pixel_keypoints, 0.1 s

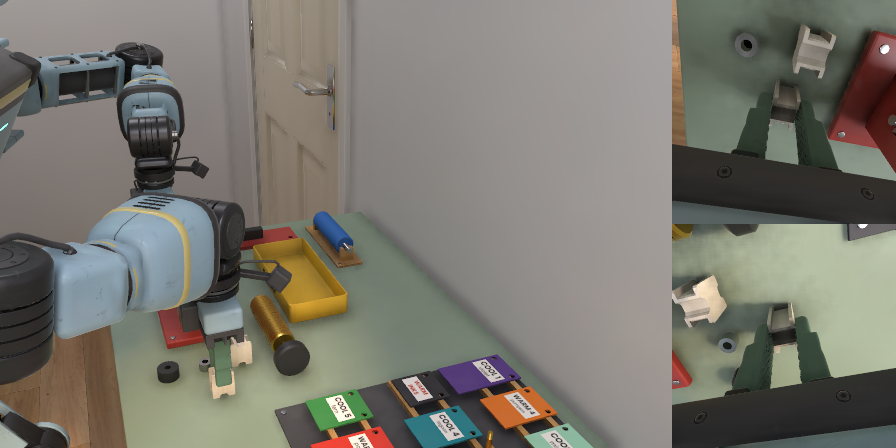R -153 194 895, 0 91 41, 36 38 -85, 21. L -319 39 1240, 0 91 41, 36 38 -85, 22. Base. Camera 1381, 0 -91 -41

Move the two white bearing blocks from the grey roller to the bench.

R378599500381699507389734493 L321440500329539495326521504 B500500500
